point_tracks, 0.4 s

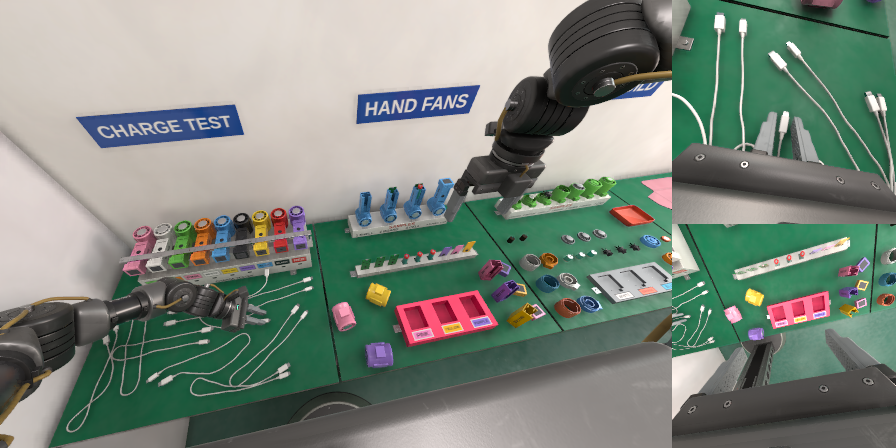R 289 -27 496, 0 65 76, 98 -14 12, 110. L -246 307 800, 61 47 64, 10 75 -65, 21. Base. Camera 837, 0 -65 -76
0: (508.2, 159.9, 0.405)
1: (446.8, 214.0, 0.489)
2: (505.1, 205.8, 0.504)
10: (227.6, 307.5, 0.723)
11: (259.6, 322.9, 0.786)
12: (260.8, 310.2, 0.813)
base: (0.000, 0.000, 0.000)

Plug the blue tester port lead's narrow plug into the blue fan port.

0: (508.1, 159.8, 0.405)
1: (446.7, 213.9, 0.489)
2: (505.1, 205.7, 0.504)
10: (229.3, 309.3, 0.734)
11: (260.7, 324.2, 0.798)
12: (261.8, 311.7, 0.825)
